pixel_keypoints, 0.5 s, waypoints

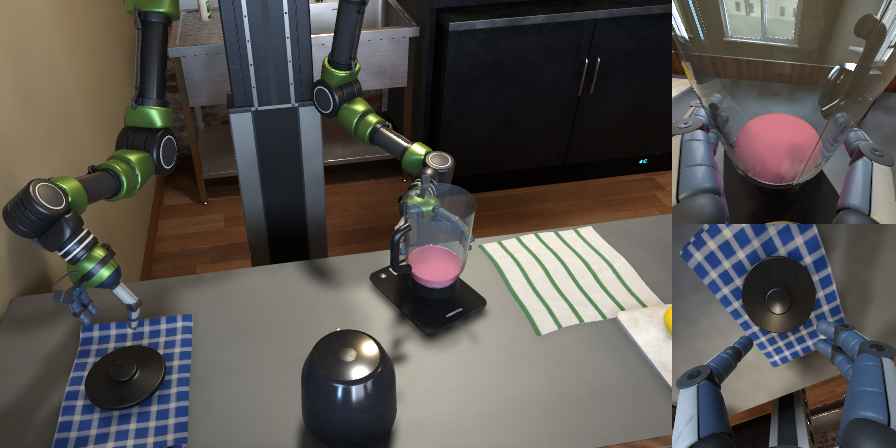R -401 166 1043, 2 81 59, -96 -15 23, 69, tips 0 -44 145, 12 43 147, -12 43 147. L 199 42 1196, 15 69 -71, -99 12 -10, 121, tips 0 66 146, 12 -73 146, -12 -71 147. Camera 892, -3 -81 -59

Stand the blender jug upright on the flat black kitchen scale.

R258561500298644500253630501t500499500i500500500m500500500 L581480512566544513625533512t500474503i500517505m500527505
